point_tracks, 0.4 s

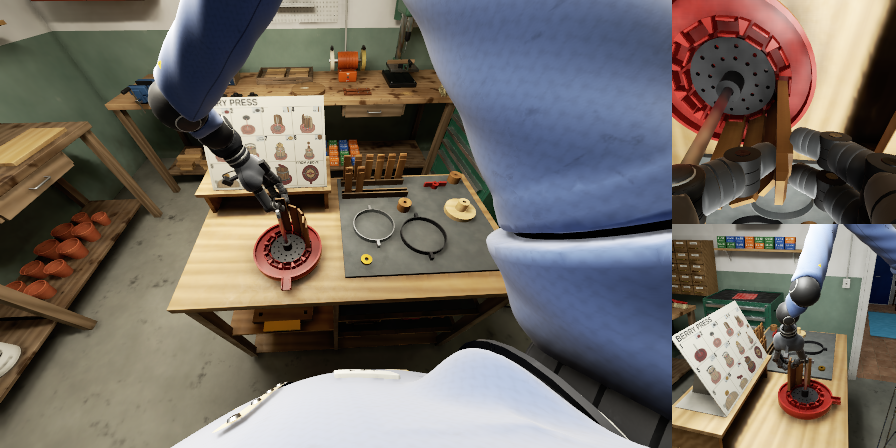R -175 -65 699, 37 54 75, -10 -78 61, 7, tips 0 -16 176, 15 14 178, -15 14 178. Base. Head -10 50. Camera 1539, 0 -64 -77
0: (254.4, 175.2, 0.608)
1: (278.8, 205.5, 0.690)
2: (279.3, 199.2, 0.707)
3: (0.000, -0.016, 0.176)
4: (0.015, 0.014, 0.178)
5: (-0.015, 0.014, 0.178)
base: (0.000, 0.000, 0.000)
head: (-0.182, 0.870)

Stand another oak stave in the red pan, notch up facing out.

0: (255.9, 176.3, 0.612)
1: (279.8, 205.4, 0.697)
2: (280.1, 200.7, 0.709)
3: (0.000, -0.005, 0.172)
4: (0.015, 0.005, 0.175)
5: (-0.015, 0.006, 0.175)
